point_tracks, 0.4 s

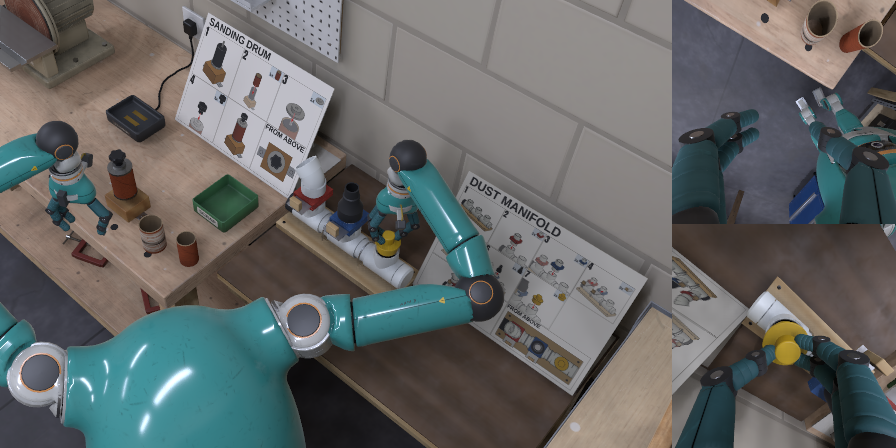R 118 24 1726, -9 65 76, -99 -2 -11, 17, tips 0 -15 144, 12 19 146, -12 17 146. L -507 2 1601, -4 64 77, 96 22 -14, 55, tips 0 37 146, 12 -35 146, -12 -36 147. Base. Camera 1478, 4 -65 -76
0: (398.1, 196.7, 1.635)
1: (397.9, 234.0, 1.727)
2: (381.3, 233.8, 1.724)
3: (0.000, -0.015, 0.144)
4: (0.012, 0.019, 0.146)
5: (-0.012, 0.017, 0.146)
10: (70.2, 183.4, 1.509)
11: (100.4, 228.1, 1.596)
12: (66.0, 219.7, 1.606)
13: (0.000, 0.037, 0.146)
14: (0.012, -0.035, 0.146)
15: (-0.012, -0.036, 0.147)
base: (0.000, 0.000, 0.000)

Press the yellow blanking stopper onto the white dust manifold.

0: (396.6, 206.1, 1.657)
1: (393.2, 242.4, 1.749)
2: (383.4, 242.2, 1.746)
3: (0.000, 0.012, 0.128)
4: (0.012, -0.005, 0.136)
5: (-0.012, -0.005, 0.136)
10: (70.2, 183.4, 1.509)
11: (100.5, 228.1, 1.596)
12: (65.9, 219.7, 1.606)
13: (0.000, 0.036, 0.146)
14: (0.012, -0.036, 0.146)
